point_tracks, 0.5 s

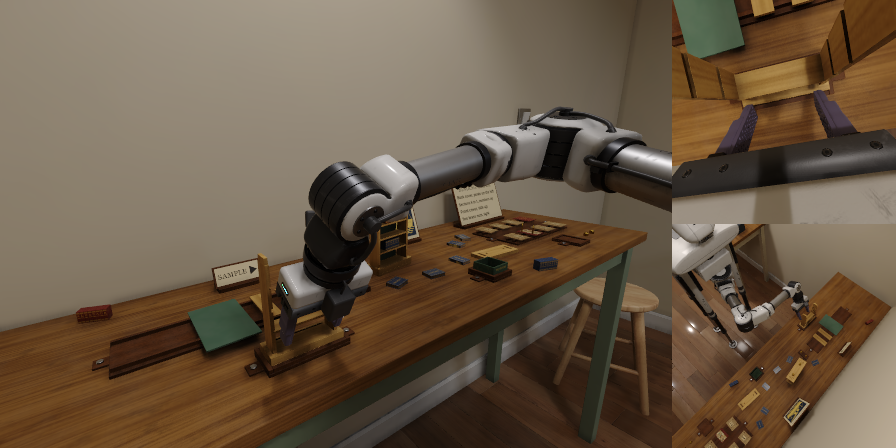R -34 147 479, -21 76 61, 84 -17 51, 70. Base. Camera 1142, -4 -97 -25
0: (327.6, 268.3, 0.405)
1: (282.5, 335.2, 0.456)
2: (337.2, 314.7, 0.501)
base: (0.000, 0.000, 0.000)

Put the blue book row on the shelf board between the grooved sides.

0: (391.4, 237.3, 0.411)
1: (341.2, 302.9, 0.468)
2: (388.1, 287.8, 0.507)
